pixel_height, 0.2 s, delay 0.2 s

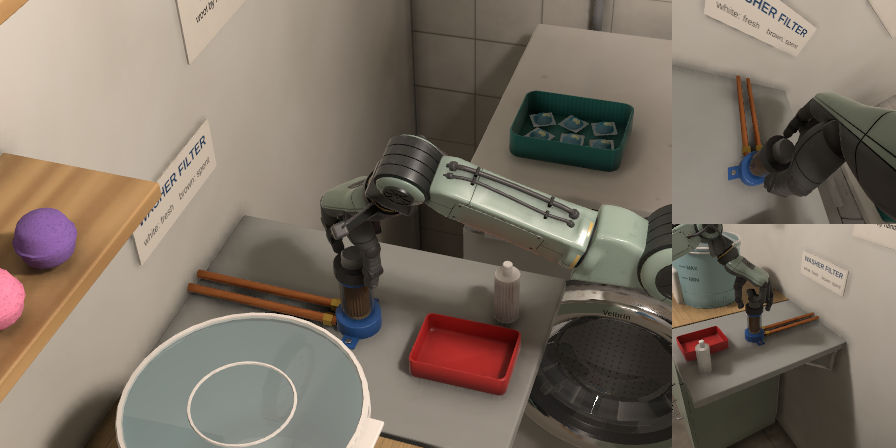R -61 1071 1178, -1 100 0, -52 0 86, 45, tips 19 12 148, 19 100 150, 8 52 89, -13 48 79. Base. Camera 1198, -5 65 76, 100 8 0

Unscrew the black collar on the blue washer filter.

R352259127500571499501t500500500i500501500m500500500r500500500 B500500500
